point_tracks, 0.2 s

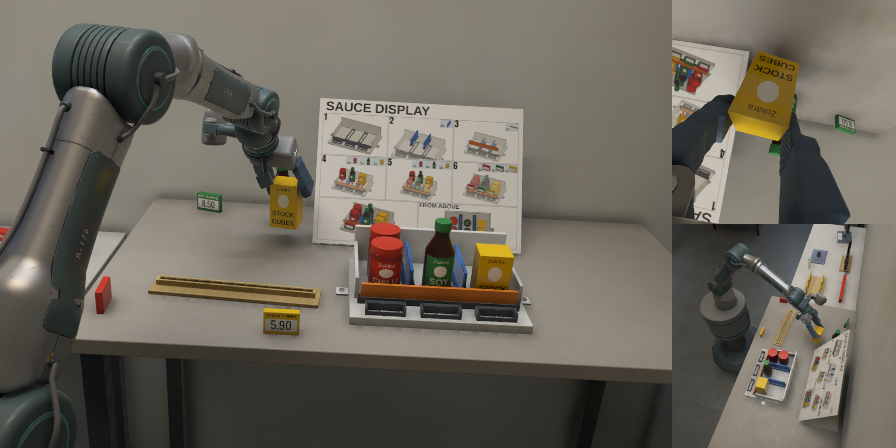R -121 -75 1373, 8 47 88, -98 -12 16, 57. Base. Camera 581, 5 -92 -38
0: (262.8, 149.8, 1.268)
1: (292.6, 186.8, 1.367)
2: (254.4, 182.2, 1.379)
base: (0.000, 0.000, 0.000)

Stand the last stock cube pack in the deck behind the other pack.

0: (284.4, 134.4, 1.239)
1: (311.4, 173.0, 1.339)
2: (274.4, 168.9, 1.350)
